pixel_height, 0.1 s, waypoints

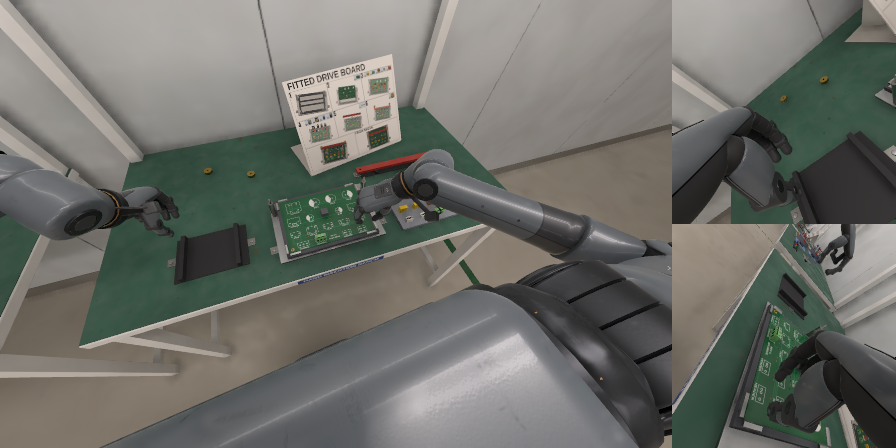R 89 513 365, -6 98 18, -100 -5 -6, 14, tips 17 25 124, 25 67 125, 6 44 75, -13 40 67. L -387 430 291, 0 100 0, 31 0 -95, 35, tips 17 -21 124, 26 -72 125, 6 -72 125, -13 -40 66. Base. Head -21 56. Camera 579, 0 83 56, 100 0 0

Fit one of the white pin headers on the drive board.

R376215065501498499499t500500500i500499500m500500500r500500500 L168222150t500499500i500501500m500501500r500500499 B500500500 E500500
